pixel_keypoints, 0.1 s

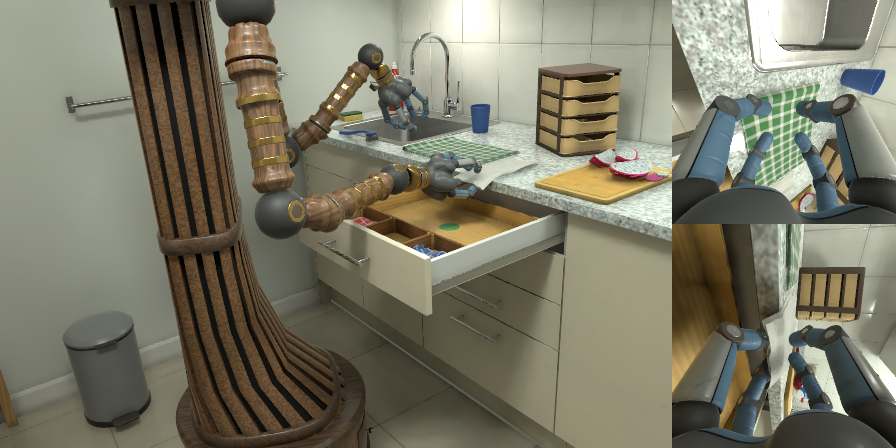R 391 -143 1678, 85 -9 53, 42 -50 -76, 30, tips 0 -27 177, 23 0 176, 0 23 176, -23 0 176. L 266 -358 2007, 55 62 56, 9 -71 70, 55, tips 0 37 179, 37 0 179, 0 -38 179, -38 0 179. Base. Camera 1413, -8 -93 -35

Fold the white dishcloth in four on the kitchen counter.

R602427500631427493635422507t500519490i474500484m500473484r526500484 L558306500t500500500i500500500m500500500r500500500 B500500500
